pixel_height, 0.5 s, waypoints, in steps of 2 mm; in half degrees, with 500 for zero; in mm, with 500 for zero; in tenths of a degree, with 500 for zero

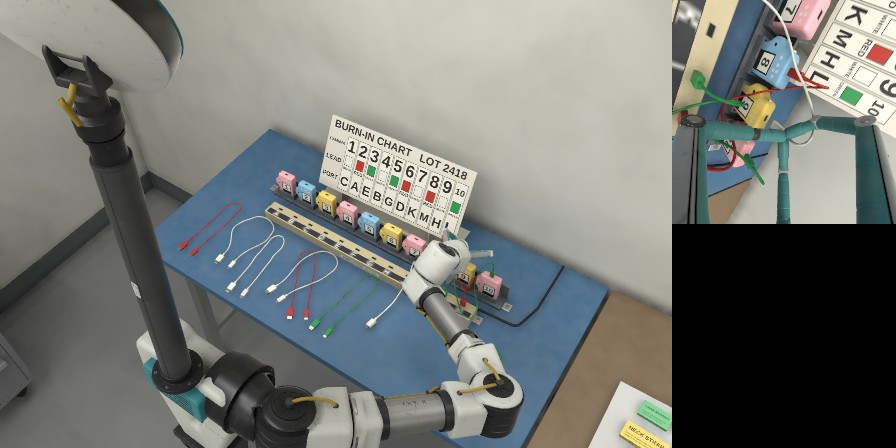R 294 1399 1106, 40 68 62, 41 -73 54, 0, tips 0 -3 165, 7 3 167, -7 3 167. Base. Camera 2300, -3 75 66, 100 4 0

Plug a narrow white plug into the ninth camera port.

R469254447499504502500t500505498i491496494m510495494 B500500500
